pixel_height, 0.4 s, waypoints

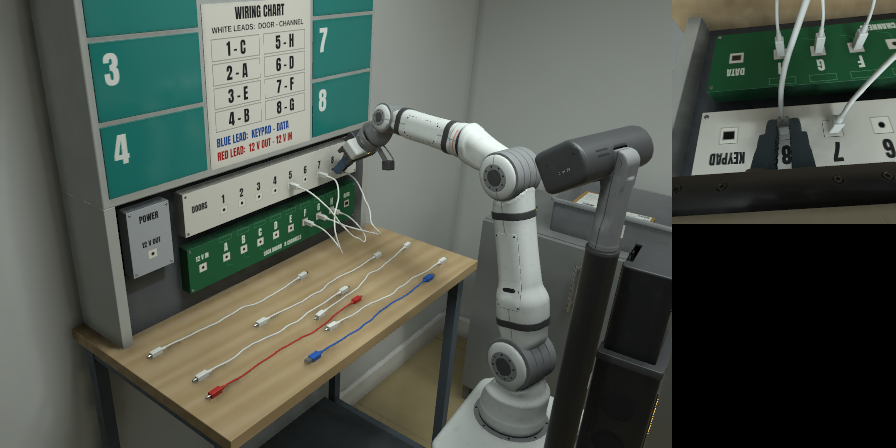R 23 537 1570, -52 73 44, -64 1 -77, 11. Base. Camera 774, 1 41 91, 100 -2 0

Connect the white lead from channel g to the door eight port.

R336166238501500501489 B500500500
